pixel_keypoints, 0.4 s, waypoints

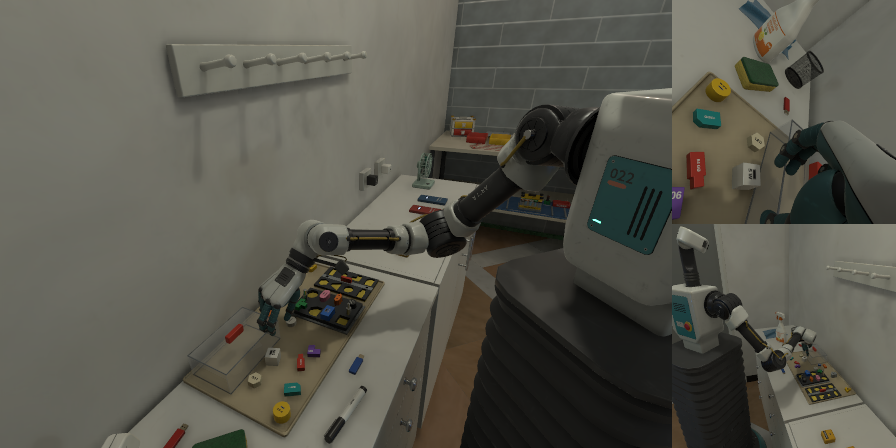R -135 233 809, -19 87 45, -56 28 -78, 44, tips 15 17 125, 24 76 125, 7 76 125, -10 40 66, -21 39 59. Base. Camera 1487, -3 -89 -45

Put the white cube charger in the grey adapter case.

R441604472438650477431677475t500500500i500500500r500500500l501500500 B501500500
